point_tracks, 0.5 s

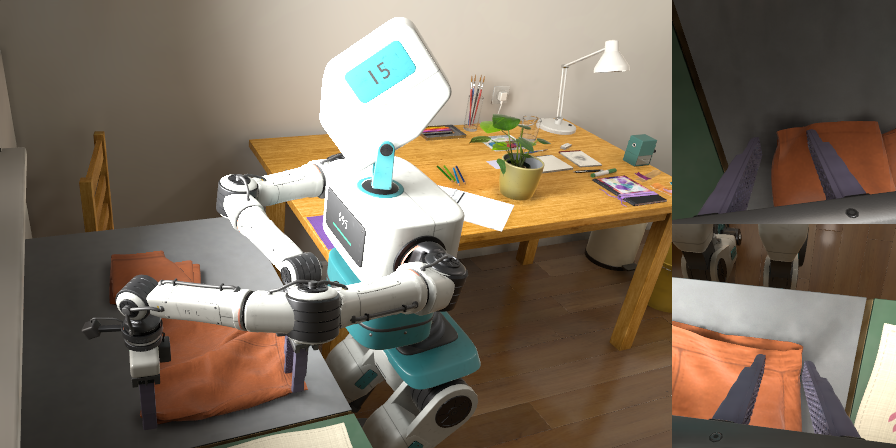R -86 313 1339, -8 87 48, 33 48 -81, 46. L -351 349 1227, -8 87 49, -28 -49 83, 56. Base. Camera 1739, 8 -87 -49
0: (296.3, 329.1, 1.281)
1: (288.7, 364.8, 1.366)
2: (297.5, 386.5, 1.312)
10: (143.9, 359.5, 1.169)
11: (147.1, 394.3, 1.259)
12: (149.0, 423.7, 1.196)
base: (0.000, 0.000, 0.000)

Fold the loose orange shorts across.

0: (295.9, 335.3, 1.288)
1: (288.3, 370.6, 1.373)
2: (297.0, 392.4, 1.319)
10: (144.5, 364.4, 1.174)
11: (147.6, 398.7, 1.264)
12: (149.5, 428.2, 1.201)
